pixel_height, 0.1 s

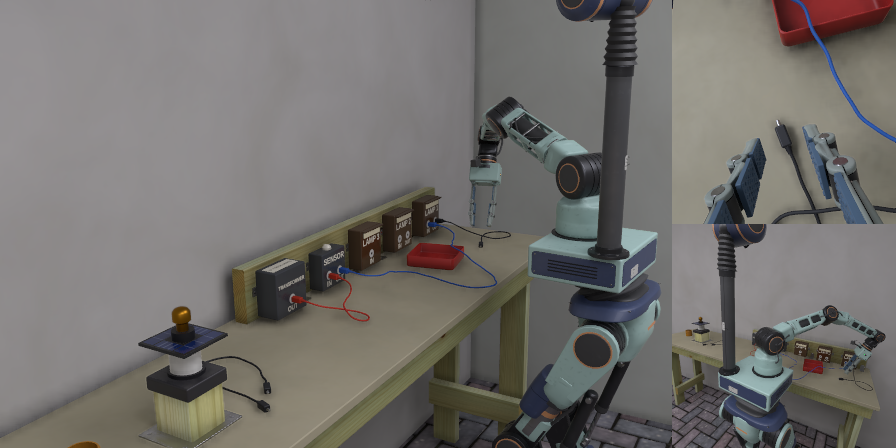R 447 620 2340, -16 90 -41, -94 0 35, 41. Base. Camera 704, -1 26 97, 100 3 0

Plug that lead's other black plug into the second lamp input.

R481221076500487500500
